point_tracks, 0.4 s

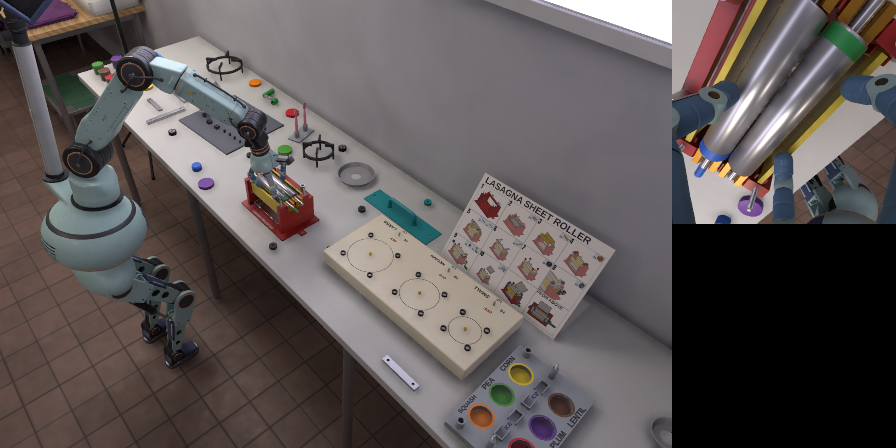R -211 -130 1746, 15 66 74, -70 60 -40, 81, tips 0 -46 147, 48 26 143, -40 23 145. Base. Camera 1250, 0 -72 -69
0: (262.2, 156.8, 1.657)
1: (282.5, 175.3, 1.766)
2: (259.7, 192.8, 1.726)
3: (0.000, -0.046, 0.147)
4: (0.048, 0.026, 0.143)
5: (-0.040, 0.023, 0.145)
base: (0.000, 0.000, 0.000)

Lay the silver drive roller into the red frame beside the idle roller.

0: (262.3, 157.0, 1.658)
1: (281.3, 176.5, 1.765)
2: (261.2, 192.0, 1.729)
3: (0.000, -0.042, 0.147)
4: (0.037, 0.021, 0.147)
5: (-0.039, 0.022, 0.147)
